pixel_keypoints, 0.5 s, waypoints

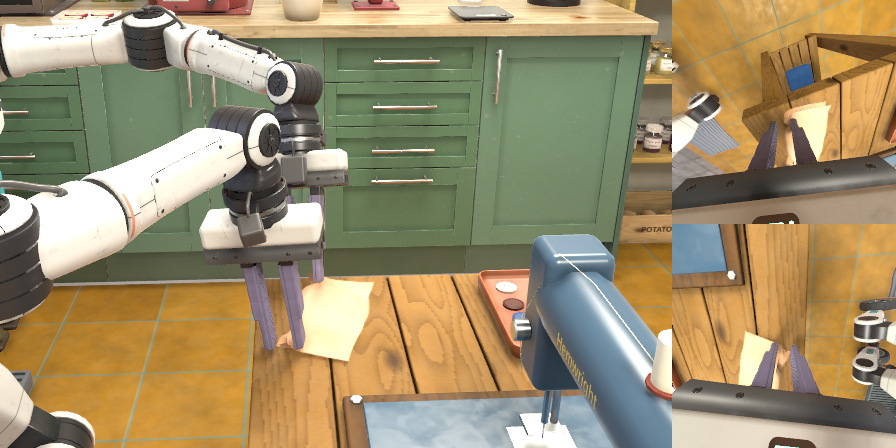R -62 133 962, 13 86 49, -99 6 15, 24. L -42 68 1107, 6 100 0, 99 -6 -15, 24. Camera 1325, 0 -92 -40

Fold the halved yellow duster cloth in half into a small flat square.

R434538500465665501430666500 L467443499484573499453573499
